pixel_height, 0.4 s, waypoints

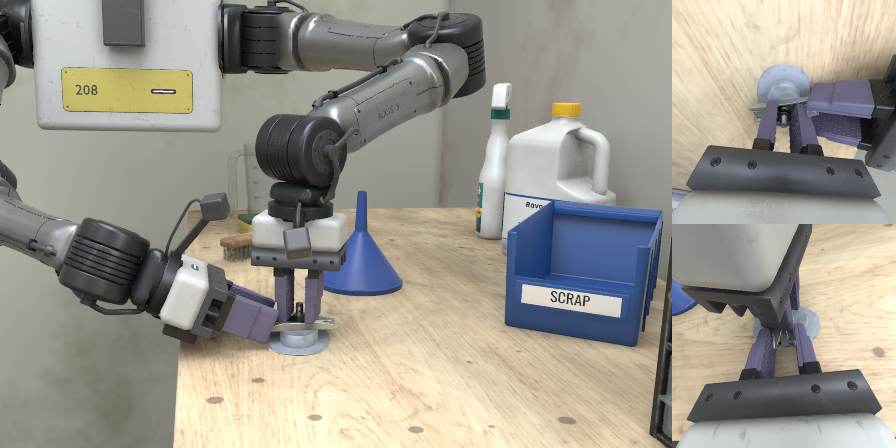R -77 251 748, 90 39 18, 20 0 -98, 26. L -35 241 757, 0 100 0, -99 0 16, 19. Camera 277, 0 19 98, 100 -2 0

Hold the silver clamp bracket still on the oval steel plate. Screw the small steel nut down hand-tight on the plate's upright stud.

R259317026500500500495 L299306037500400500500
